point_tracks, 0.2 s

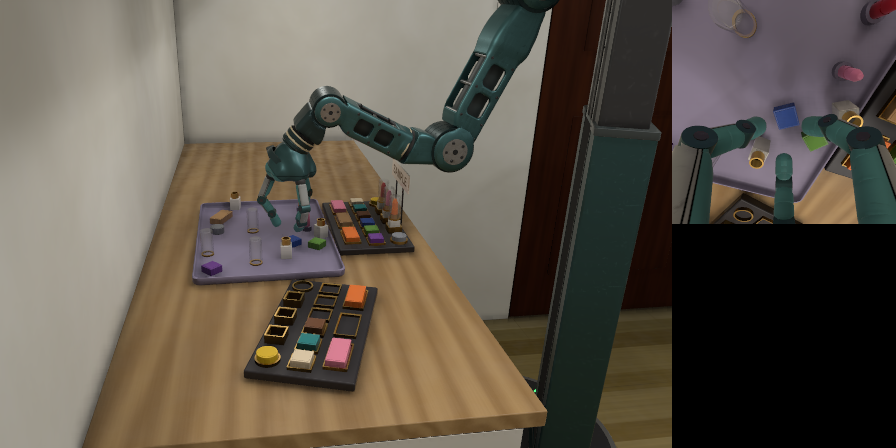R -90 -8 1218, -2 93 37, 100 1 1, 41, tips 0 -29 152, 25 15 152, -25 14 152. Base. Camera 510, 2 -93 -37
0: (290.0, 161.9, 1.173)
1: (275.6, 218.8, 1.218)
2: (305.7, 219.2, 1.218)
3: (0.000, -0.029, 0.152)
4: (0.025, 0.015, 0.152)
5: (-0.025, 0.014, 0.152)
base: (0.000, 0.000, 0.000)

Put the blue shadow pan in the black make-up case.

0: (289.7, 165.0, 1.182)
1: (275.4, 221.1, 1.227)
2: (305.2, 221.7, 1.227)
5: (-0.025, 0.015, 0.152)
